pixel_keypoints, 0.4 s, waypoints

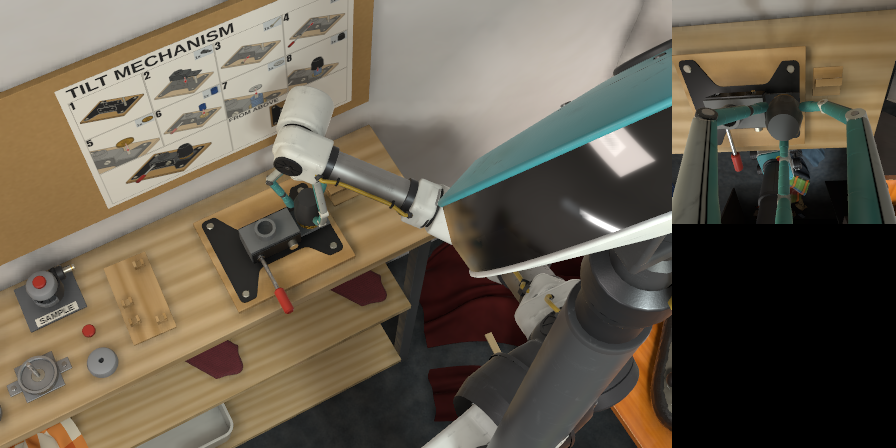R -50 -36 1740, -1 47 88, 100 9 -4, 53, tips 0 -33 199, 29 16 199, -28 17 199. Base. Camera 1610, 0 -46 -89

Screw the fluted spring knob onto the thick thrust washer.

R470421501451467502494475501t500495500i504502500m496502500 B500500500
